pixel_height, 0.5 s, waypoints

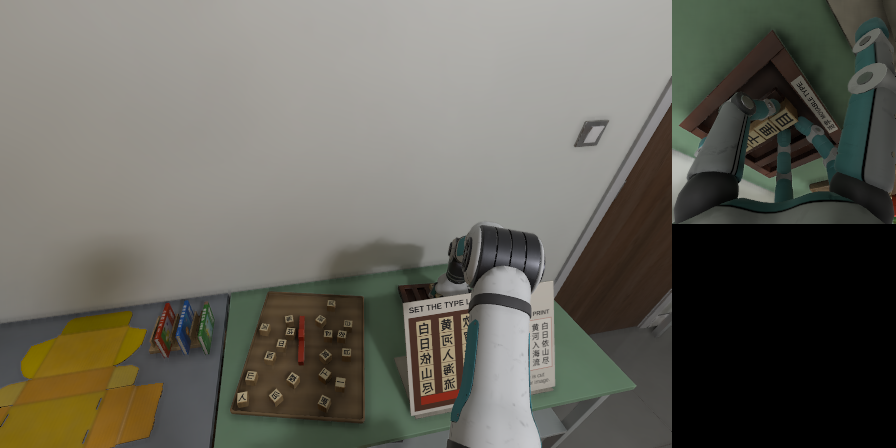R 360 831 674, 0 100 1, -100 0 -5, 28, tips 0 -21 146, 102 -33 138, 13 18 146, -13 19 146, -102 -33 138. Base. Camera 876, 0 58 81, 100 0 0

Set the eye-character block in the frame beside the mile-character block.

R445308051500500500504t500497500i500500500m500501500r500501500l499499499 B500500500
